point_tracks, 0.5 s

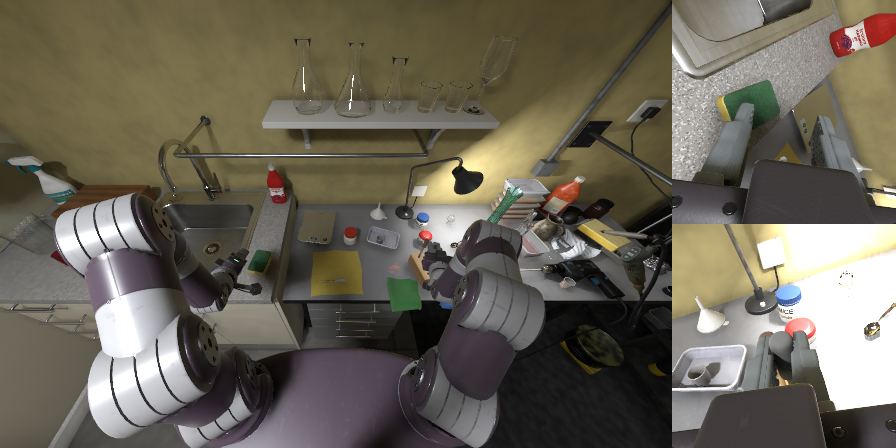R 376 87 862, 22 -52 82, 97 17 -15, 17. L -312 114 720, -12 -23 97, 58 -81 -12, 51. Base. Head 0 48. Camera 1691, 0 -67 -74
0: (437.8, 267.0, 0.763)
1: (427.8, 244.7, 0.864)
2: (437.7, 246.5, 0.859)
10: (224.8, 275.6, 0.604)
11: (243.9, 249.9, 0.716)
12: (232.3, 267.2, 0.724)
base: (0.000, 0.000, 0.000)
head: (-0.002, 0.838)

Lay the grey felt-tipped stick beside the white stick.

0: (439.0, 265.0, 0.755)
1: (429.4, 242.8, 0.856)
2: (438.2, 244.3, 0.851)
10: (224.8, 275.6, 0.604)
11: (244.0, 249.8, 0.716)
12: (232.4, 267.2, 0.724)
